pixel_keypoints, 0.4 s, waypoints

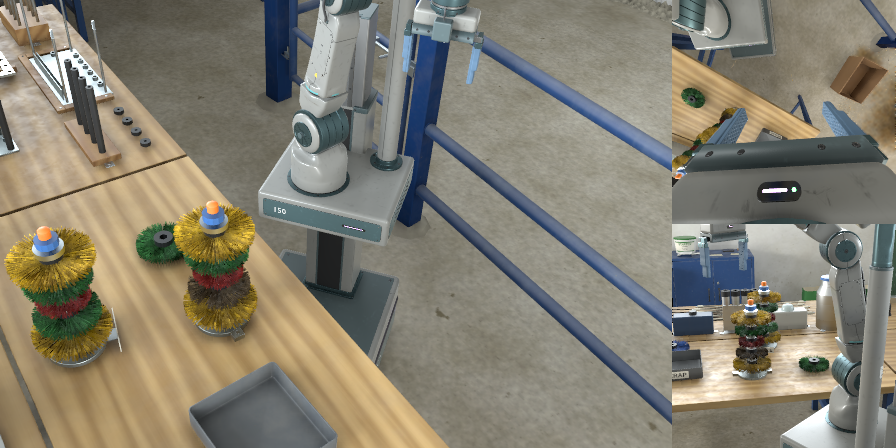R 191 -287 1308, -5 76 65, 95 23 -20, 110. Base. Camera 1944, 5 -76 -65

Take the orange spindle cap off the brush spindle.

R603183499570268496617281502
